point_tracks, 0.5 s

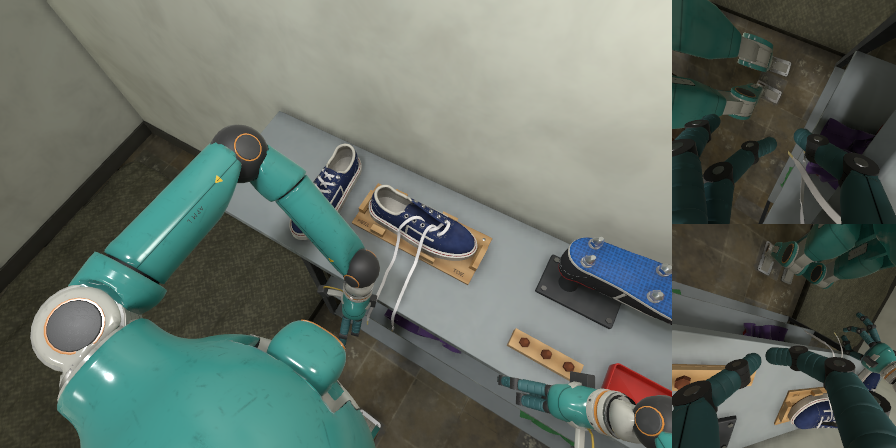R 326 291 699, -32 20 93, -93 -24 -27, 30, tips 0 -32 145, 12 -8 133, -12 37 146. L 41 224 935, -2 60 80, 24 -77 59, 45, tips 0 19 145, 12 -72 146, -12 -15 147. Base. Camera 1693, -10 -42 -90
0: (582.9, 405.3, 0.588)
1: (532.8, 391.5, 0.706)
2: (509.9, 387.8, 0.692)
3: (0.000, -0.032, 0.145)
4: (0.012, -0.008, 0.133)
5: (-0.012, 0.037, 0.146)
10: (355.8, 295.4, 0.840)
11: (355.6, 306.5, 0.955)
12: (349.5, 331.9, 0.916)
13: (0.000, 0.019, 0.145)
14: (0.012, -0.072, 0.146)
15: (-0.012, -0.015, 0.147)
base: (0.000, 0.000, 0.000)

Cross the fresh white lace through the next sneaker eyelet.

0: (582.9, 404.8, 0.588)
1: (532.9, 391.2, 0.706)
2: (510.0, 387.5, 0.693)
5: (-0.012, 0.038, 0.146)
10: (356.9, 288.0, 0.824)
11: (357.0, 298.4, 0.942)
12: (350.1, 327.5, 0.899)
13: (0.000, 0.029, 0.146)
